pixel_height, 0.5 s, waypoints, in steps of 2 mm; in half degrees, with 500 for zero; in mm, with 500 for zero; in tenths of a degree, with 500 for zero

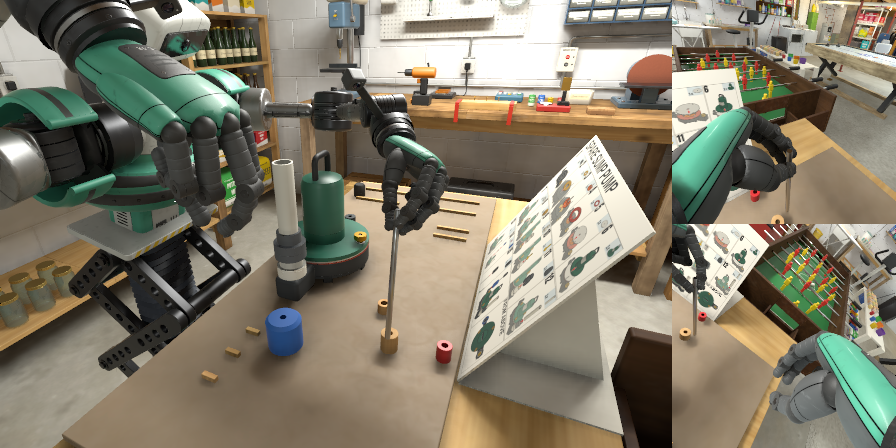R -105 129 293, 0 100 0, 94 0 -34, 16, tips 15 32 124, 24 63 125, 6 62 125, -10 40 66, -22 39 59. L 73 210 441, -36 69 -63, -75 18 63, 0, tips 15 -39 125, 24 -56 125, 7 -54 126, -10 -42 56, -22 -41 51. Base. Camera 1254, -1 43 90, 100 3 0

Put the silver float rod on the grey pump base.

R215213563500501499501t500500500i500500500m500500500r500500500l501500499 L396206530501500499499t502485495i499506499m499508496r500499499l500500500 B500500500
